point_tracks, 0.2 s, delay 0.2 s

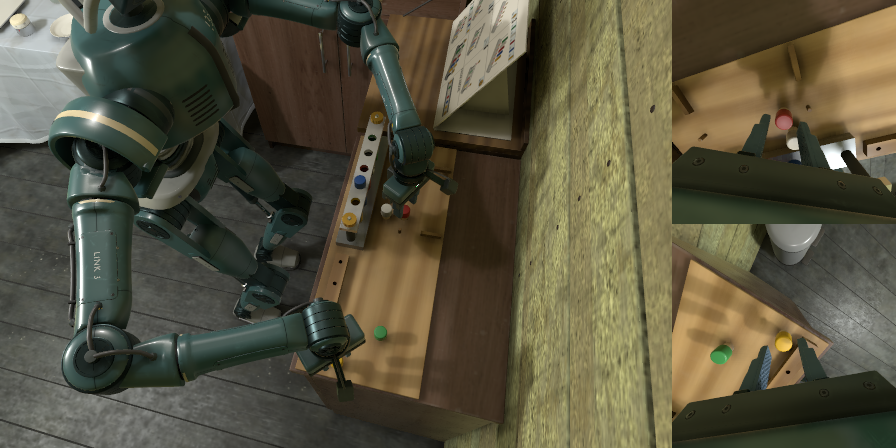R -2 251 834, 7 48 87, -86 48 -20, 38. L 154 -42 990, 7 49 87, -69 65 -31, 38. Base. Camera 917, -7 -49 -87
0: (328.6, 340.4, 0.729)
1: (347.0, 348.2, 0.839)
2: (320.7, 364.8, 0.828)
10: (408.4, 172.8, 0.886)
11: (395.8, 212.7, 0.981)
12: (412.5, 196.1, 0.999)
base: (0.000, 0.000, 0.000)

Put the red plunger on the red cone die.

0: (328.7, 340.3, 0.729)
1: (347.0, 348.2, 0.839)
2: (320.8, 364.8, 0.828)
10: (407.7, 178.7, 0.904)
11: (395.3, 217.3, 0.999)
12: (411.8, 200.8, 1.017)
